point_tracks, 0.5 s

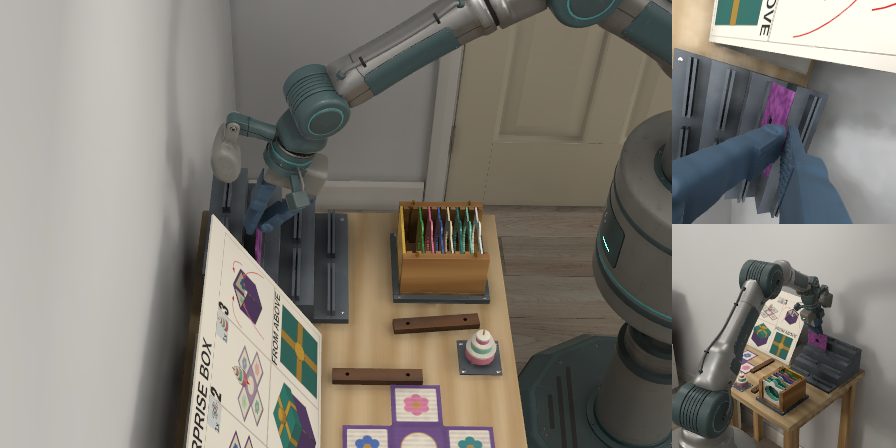R -119 -2 1605, -37 65 67, -93 -26 -27, 1. Camera 2122, 2 -69 -72
0: (282.3, 166.5, 1.525)
1: (261.4, 223.5, 1.608)
2: (247.7, 219.8, 1.602)

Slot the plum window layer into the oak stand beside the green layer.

0: (287.2, 152.6, 1.508)
1: (265.2, 210.9, 1.591)
2: (252.3, 207.3, 1.586)
